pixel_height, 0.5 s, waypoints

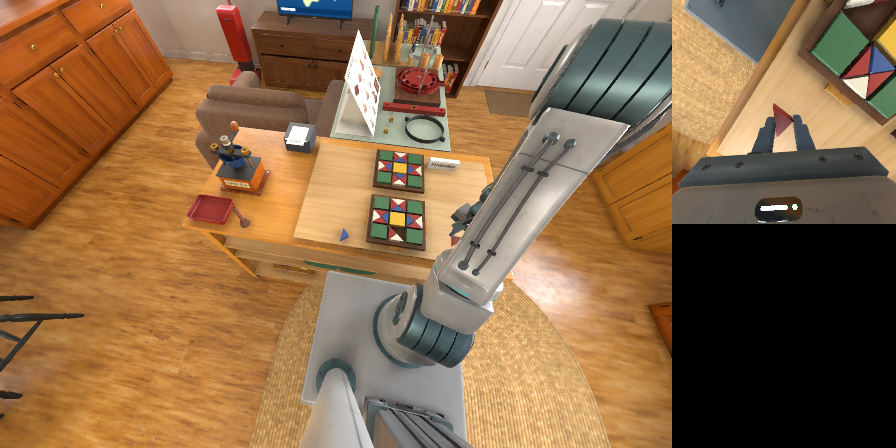R 404 674 321, -1 100 0, -52 0 86, 26. Base. Camera 757, 0 88 48, 100 0 0

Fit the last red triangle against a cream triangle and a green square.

R415230079500431500494 B500500500
